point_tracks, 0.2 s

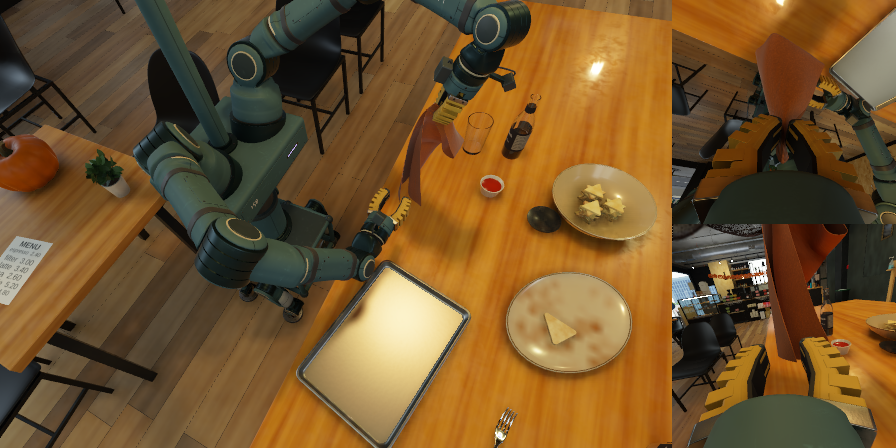R 148 -62 920, 51 -79 33, 85 40 -34, 36. L 224 -237 770, -25 46 85, -19 84 -50, 6. Camera 941, -9 -53 -85
0: (371.0, 236.8, 0.880)
1: (383.9, 194.3, 0.929)
2: (403.9, 202.7, 0.910)
10: (473.8, 63.3, 0.667)
11: (440.8, 114.8, 0.763)
12: (441.4, 106.2, 0.776)

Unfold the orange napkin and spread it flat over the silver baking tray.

0: (374.4, 230.9, 0.887)
1: (387.4, 189.1, 0.936)
2: (406.9, 197.2, 0.917)
10: (473.8, 63.2, 0.667)
11: (440.8, 114.9, 0.763)
12: (441.4, 106.1, 0.776)
